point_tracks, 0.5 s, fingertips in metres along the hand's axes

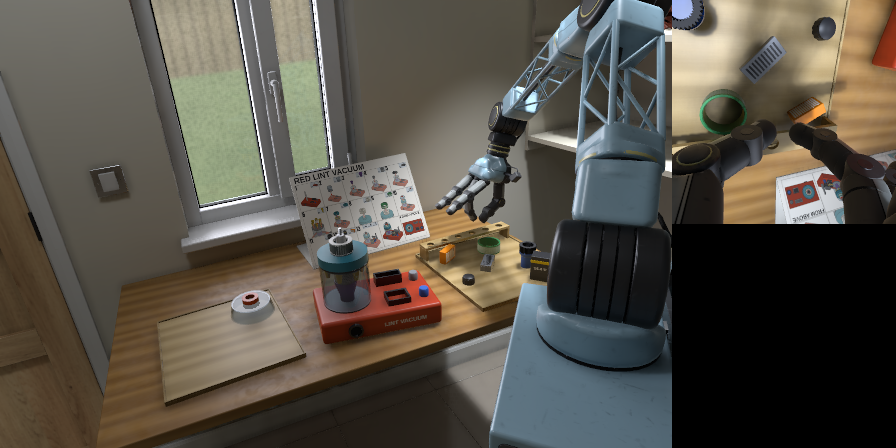R 415 -27 1336, -20 94 29, -92 -8 -39, 12, tips 0 -20 175, 30 123 159, 0 15 177, -30 118 163. Base. Camera 699, -10 -91 -40
0: (489.9, 173.6, 1.302)
1: (482.0, 214.0, 1.342)
2: (473.3, 213.1, 1.330)
3 thumb: (0.000, -0.020, 0.175)
4 index: (0.030, 0.123, 0.159)
5 middle: (0.000, 0.015, 0.177)
6 ring: (-0.030, 0.118, 0.163)
base: (0.000, 0.000, 0.000)

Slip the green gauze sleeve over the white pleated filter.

0: (510.9, 188.5, 1.369)
1: (501.2, 226.5, 1.410)
2: (492.1, 225.0, 1.396)
3 thumb: (0.000, -0.021, 0.177)
4 index: (0.030, 0.125, 0.156)
5 middle: (0.000, 0.019, 0.178)
6 ring: (-0.030, 0.125, 0.157)
